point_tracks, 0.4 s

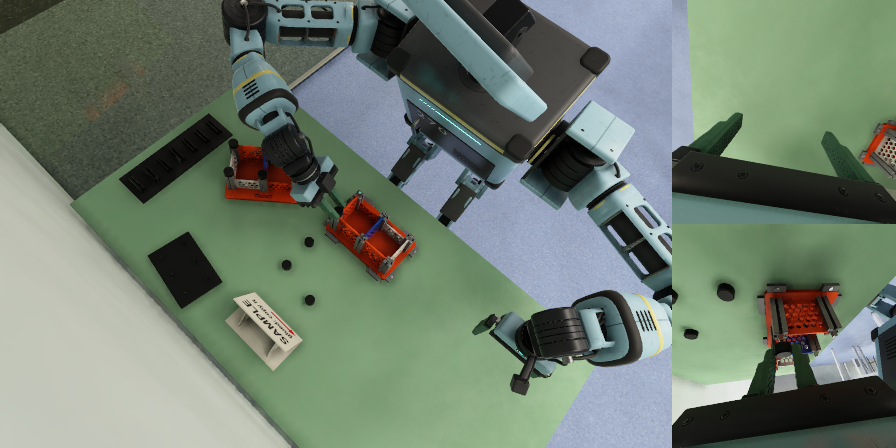R 2 -36 1017, 51 59 62, 46 -80 39, 23. L 335 255 877, -8 40 91, -74 -64 21, 110. Base. Camera 1028, 8 -40 -91
0: (307.7, 173.6, 0.942)
1: (331.5, 215.0, 1.009)
2: (339.9, 200.5, 1.026)
10: (530.7, 340.4, 0.767)
11: (475.3, 327.0, 0.891)
12: (528.1, 372.4, 0.863)
base: (0.000, 0.000, 0.000)

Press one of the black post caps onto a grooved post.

0: (308.0, 176.3, 0.954)
1: (333.3, 213.4, 1.026)
2: (337.2, 206.8, 1.034)
